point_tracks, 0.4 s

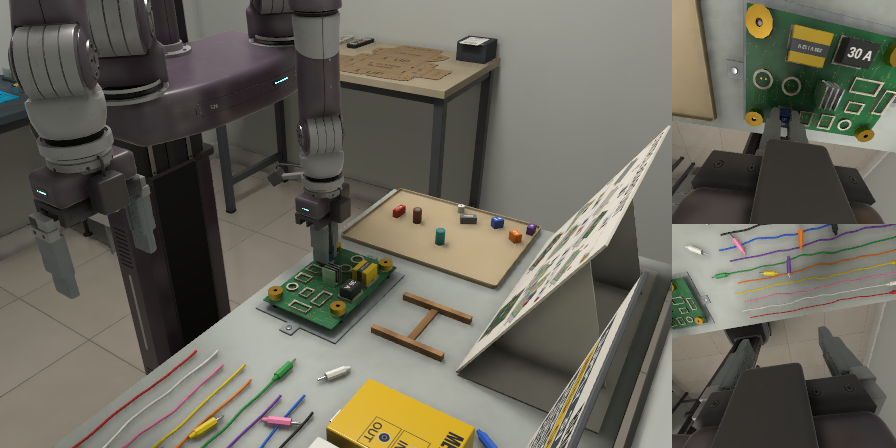R -256 42 668, 2 86 50, -57 43 -71, 94. L -19 50 1051, 2 87 50, -57 42 -71, 14. Base. Camera 606, -2 -87 -50
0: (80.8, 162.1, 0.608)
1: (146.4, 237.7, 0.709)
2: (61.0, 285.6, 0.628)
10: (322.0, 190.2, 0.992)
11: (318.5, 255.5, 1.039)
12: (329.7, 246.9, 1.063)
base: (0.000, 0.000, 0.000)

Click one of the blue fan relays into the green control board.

0: (80.9, 162.4, 0.608)
1: (146.4, 237.9, 0.709)
2: (61.0, 285.9, 0.628)
10: (322.3, 194.0, 0.995)
11: (321.0, 257.1, 1.047)
12: (327.7, 252.0, 1.062)
